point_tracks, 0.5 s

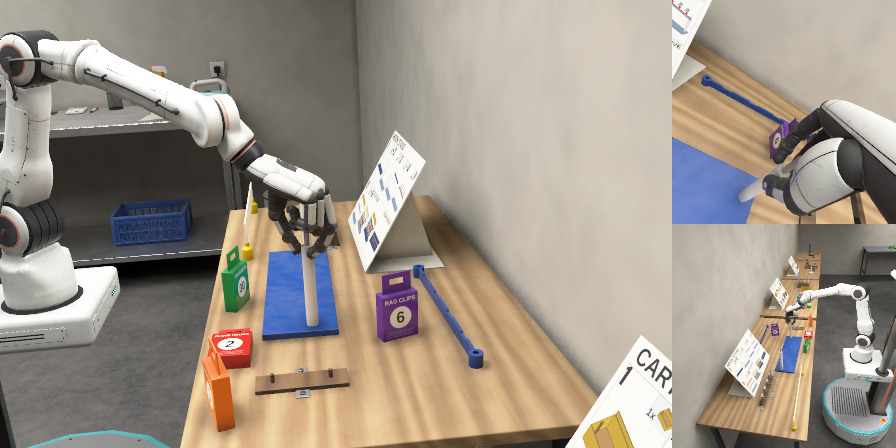R -60 42 1288, 9 94 32, 100 -8 -6, 15, tips 31 50 176, 31 91 177, 1 80 177, -14 59 88, -30 58 80. Base. Camera 616, -5 -95 -31
0: (296.9, 184.6, 1.250)
1: (294.8, 245.6, 1.289)
2: (312.9, 244.3, 1.287)
3: (0.031, 0.050, 0.176)
4: (0.031, 0.091, 0.177)
5: (0.001, 0.080, 0.177)
6: (-0.014, 0.059, 0.088)
7: (-0.030, 0.058, 0.080)
base: (0.000, 0.000, 0.000)

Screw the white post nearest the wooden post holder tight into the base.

0: (297.0, 184.5, 1.250)
1: (298.7, 245.3, 1.289)
2: (309.1, 244.5, 1.288)
3: (0.017, 0.063, 0.174)
4: (0.037, 0.072, 0.176)
5: (0.014, 0.084, 0.175)
7: (-0.030, 0.058, 0.079)
